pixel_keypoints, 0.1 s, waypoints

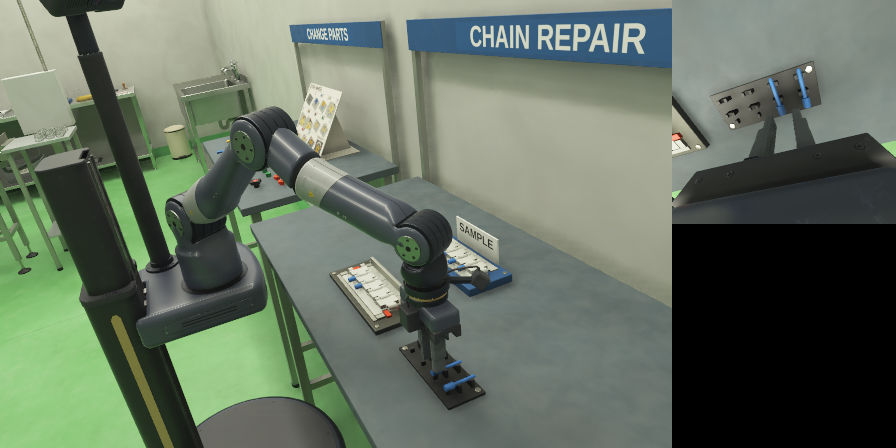R 161 221 809, 15 90 41, 34 34 -88, 26. Base. Camera 614, -15 -90 -41

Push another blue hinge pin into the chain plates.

R590612506 B500500500
